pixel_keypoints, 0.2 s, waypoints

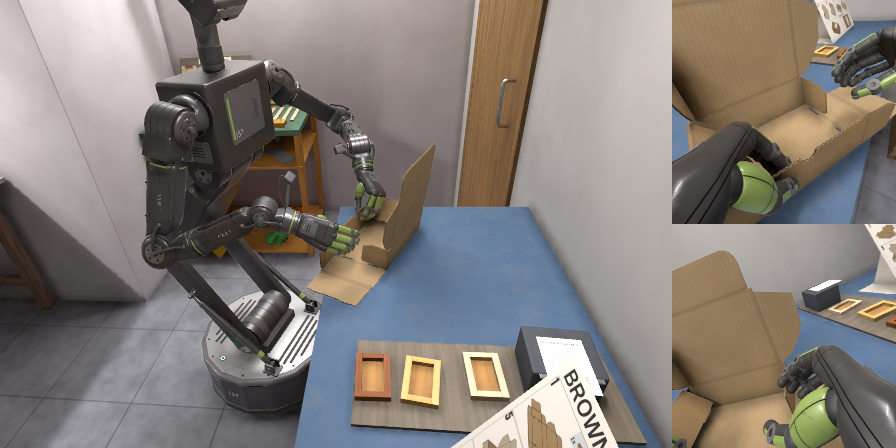R 31 20 1064, 70 14 70, 63 32 -70, 40, tips 15 20 124, 21 74 125, 4 75 126, -13 74 121, -28 77 109. L 76 -23 1225, -29 94 17, -68 -33 66, 0, tips 18 -40 123, 22 -53 126, 5 -49 124, -12 -45 120, -26 -49 109. Base. Camera 694, -6 -84 -54

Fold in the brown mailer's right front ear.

R457510496484507499501521496t501500500i500500500m500499500r500500500l500500500 L535435505521490506526495506t503463478i497523488m500508496r501503499l499499500 B500500500
